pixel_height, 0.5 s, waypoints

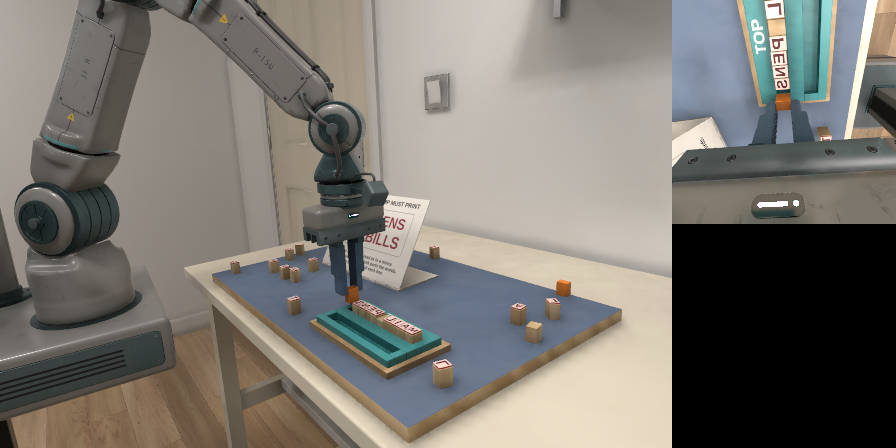R 2 228 609, 0 100 0, -84 0 -54, 16. Base. Camera 299, -2 22 98, 100 7 0

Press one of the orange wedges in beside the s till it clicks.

R350287065500500500484 B500500500
